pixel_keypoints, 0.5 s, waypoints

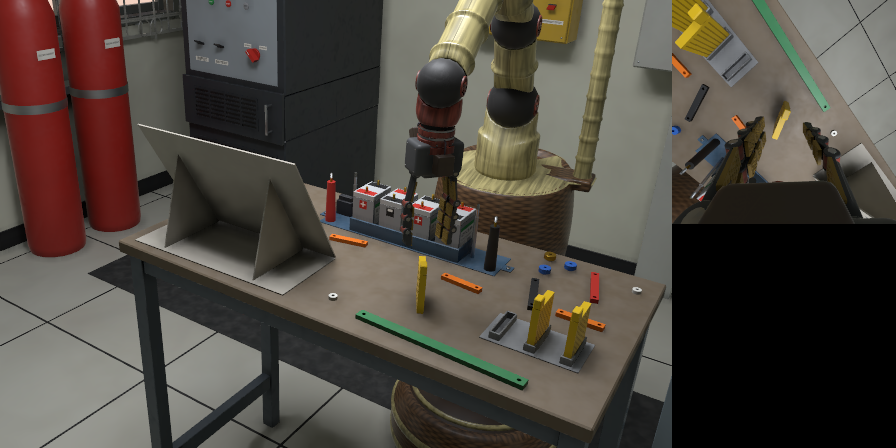R 166 16 1281, -4 91 42, -94 11 -32, 61. Base. Camera 713, 2 -91 -42

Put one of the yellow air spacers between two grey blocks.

R595439497603530486575528509 B500500500
